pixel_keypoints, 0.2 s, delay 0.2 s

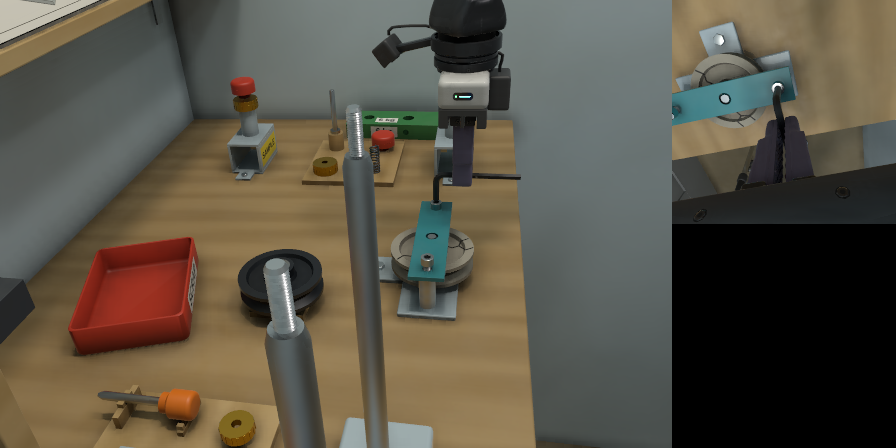R 141 -57 686, 8 86 50, 21 -50 84, 5. Base. Camera 421, -8 -85 -52

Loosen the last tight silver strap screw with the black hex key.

R629267506626431509625419503 B500500500
